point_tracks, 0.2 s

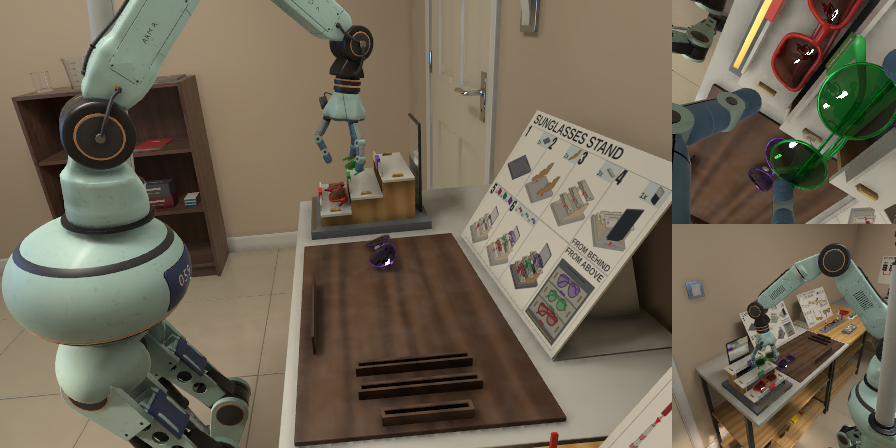R 10 -153 1119, -9 93 34, 99 6 9, 102, tips 0 -26 146, 67 37 145, -65 37 146. Base. Camera 473, -9 -91 -40
0: (344.3, 104.7, 1.077)
1: (313.1, 155.3, 1.113)
2: (365.2, 159.2, 1.124)
3: (0.000, -0.026, 0.146)
4: (0.067, 0.037, 0.145)
5: (-0.065, 0.037, 0.146)
base: (0.000, 0.000, 0.000)

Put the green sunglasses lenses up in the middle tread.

0: (350.0, 103.1, 1.114)
1: (322.9, 152.4, 1.151)
2: (367.0, 155.6, 1.161)
4: (0.055, 0.035, 0.148)
5: (-0.052, 0.035, 0.148)
